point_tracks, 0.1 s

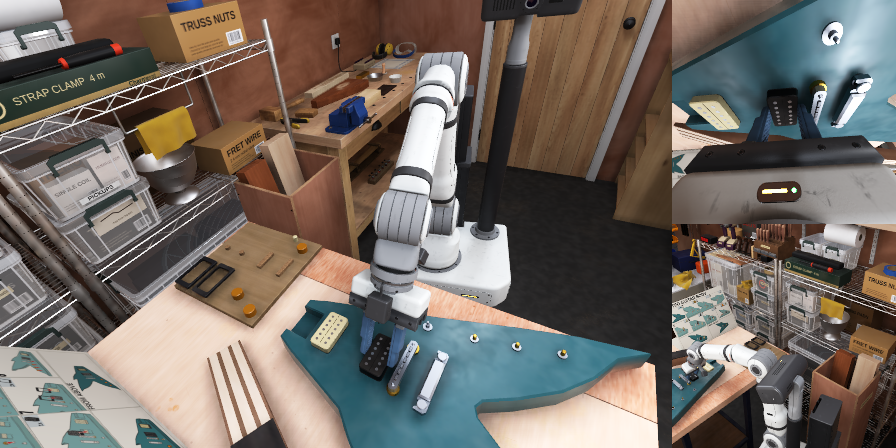R 70 203 543, -11 95 30, 83 25 -50, 37. Base. Camera 561, -13 -78 -61
0: (390.3, 282.5, 0.507)
1: (362.9, 342.2, 0.557)
2: (394.9, 357.8, 0.529)
base: (0.000, 0.000, 0.000)

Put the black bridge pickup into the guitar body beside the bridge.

0: (390.5, 283.6, 0.509)
1: (365.7, 344.2, 0.556)
2: (392.1, 357.1, 0.533)
